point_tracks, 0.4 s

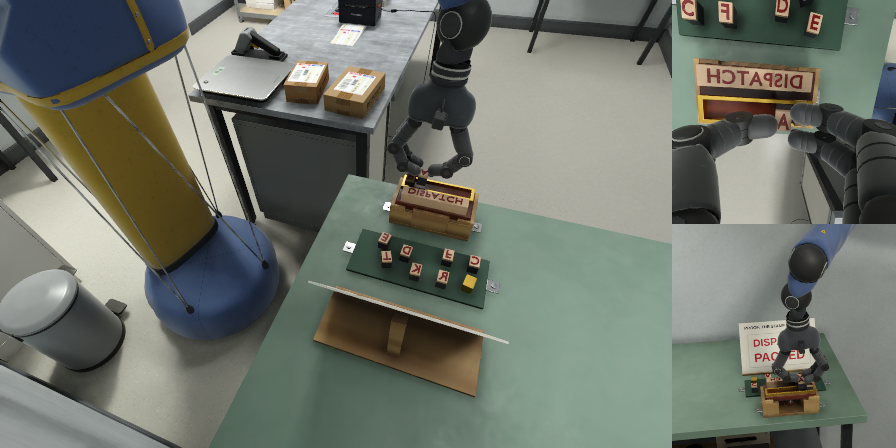R 171 -101 714, -6 74 67, -94 -27 21, 11, tips 0 -18 159, 15 15 160, -15 15 160. Base. Camera 589, -5 -64 -76
0: (438.2, 113.0, 0.635)
1: (430.6, 173.0, 0.711)
2: (415.1, 169.3, 0.718)
3: (0.000, -0.018, 0.159)
4: (0.015, 0.015, 0.160)
5: (-0.015, 0.015, 0.160)
base: (0.000, 0.000, 0.000)

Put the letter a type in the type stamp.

0: (438.8, 114.3, 0.644)
1: (427.3, 174.0, 0.718)
2: (417.2, 171.4, 0.722)
3: (0.000, -0.011, 0.155)
4: (0.015, 0.010, 0.158)
5: (-0.015, 0.009, 0.157)
